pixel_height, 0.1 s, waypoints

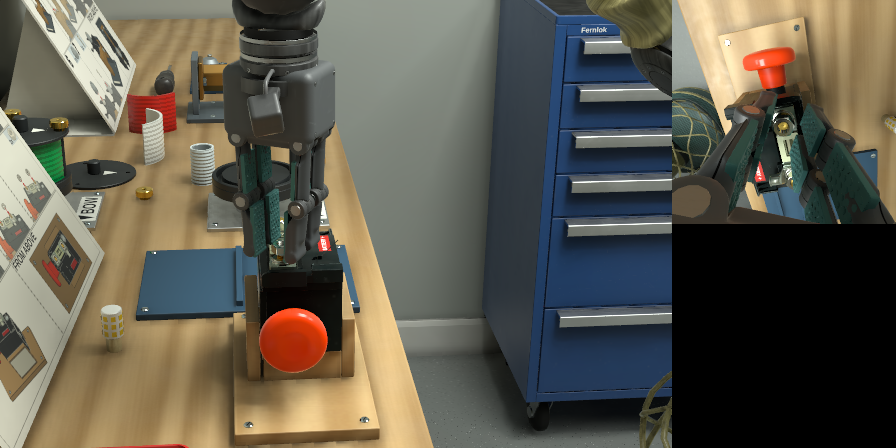R -45 370 892, 0 100 0, -92 0 39, 25. Camera 525, 0 38 93, 100 0 0

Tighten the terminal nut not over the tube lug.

R281230154500418500500
